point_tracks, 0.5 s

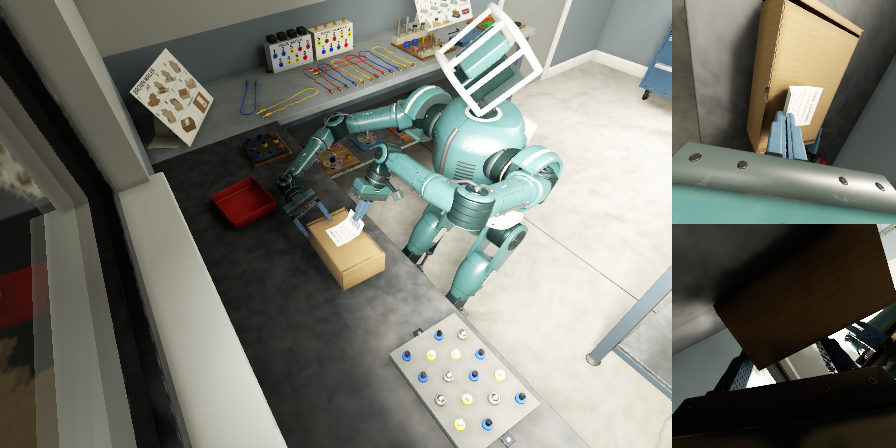R -57 5 1189, 54 67 -51, 81 -58 8, 76. L 65 -22 1144, -37 80 48, -79 1 -62, 0. Base. Camera 1831, -6 -69 -72
0: (297.7, 199.9, 1.250)
1: (303.9, 233.8, 1.185)
2: (329.1, 215.7, 1.193)
10: (373.5, 181.5, 1.087)
11: (354.3, 215.7, 1.138)
12: (359.3, 215.7, 1.150)
base: (0.000, 0.000, 0.000)

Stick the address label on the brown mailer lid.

0: (297.6, 200.3, 1.251)
1: (303.8, 234.2, 1.186)
2: (329.0, 216.3, 1.194)
10: (350.2, 194.3, 1.072)
11: (348.7, 225.5, 1.154)
12: (354.4, 222.9, 1.160)
